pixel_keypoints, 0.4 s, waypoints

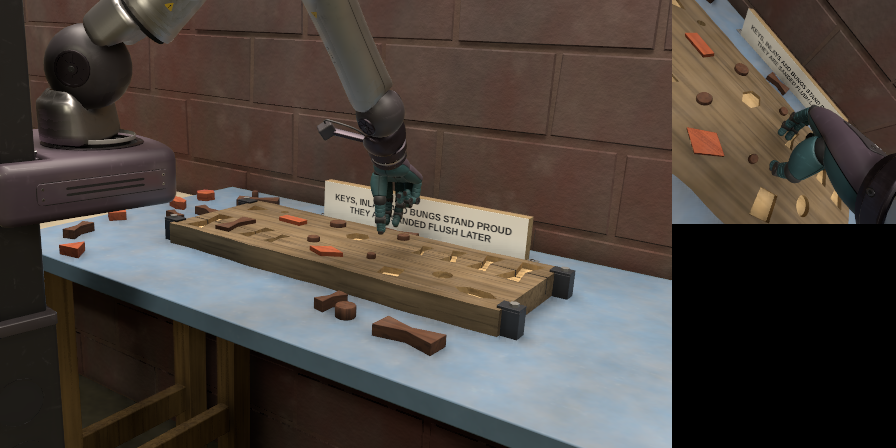R 90 -3 1295, -3 96 27, 37 -24 90, 42, tips 15 18 125, 23 75 126, 6 75 126, -10 41 66, -22 40 59. Base. Camera 444, 3 -96 -27

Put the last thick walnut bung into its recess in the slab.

R520426374512545377523531378t500500500i500500500m500500500r500500500l500500499 B500500500
